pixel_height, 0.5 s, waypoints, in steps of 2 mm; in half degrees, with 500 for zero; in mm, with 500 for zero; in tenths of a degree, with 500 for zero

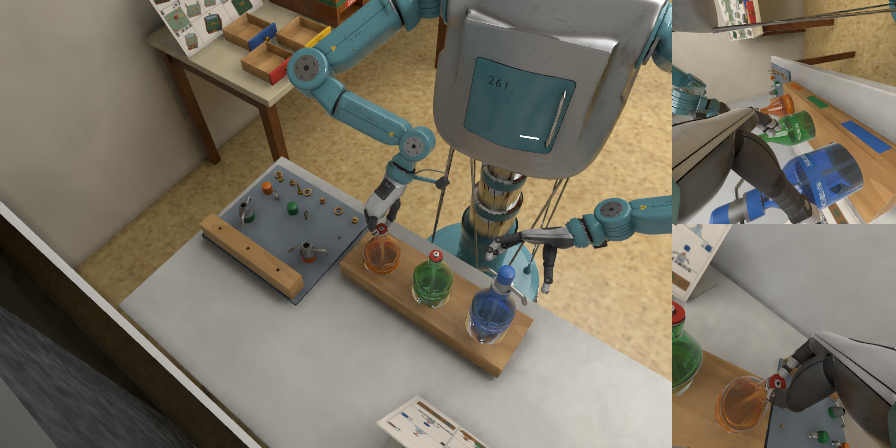R 20 952 653, -4 100 -2, -81 -4 -59, 11, tips 15 28 124, 16 64 126, 7 45 63. L 310 982 534, -54 57 -61, 75 0 -66, 96, tips 15 20 119, 21 -113 120, 4 -114 121. Base. Camera 1896, -7 82 57, 100 9 0

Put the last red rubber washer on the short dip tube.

R380228469500500500489t501504499i501499500m499499506 L516272457t500500500i500500500m500500500 B500500500
